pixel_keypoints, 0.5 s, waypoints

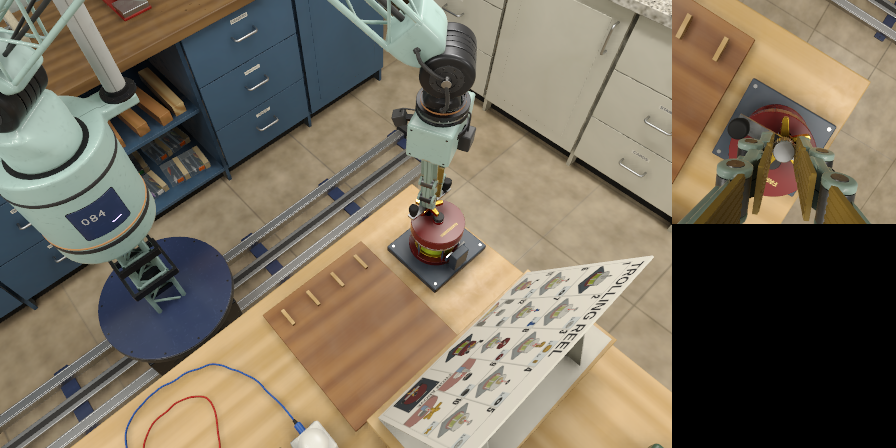R 198 -64 1066, 8 55 83, 45 -76 46, 23. Camera 1056, -7 -55 -83

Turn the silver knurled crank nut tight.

R598396500592458505595447495
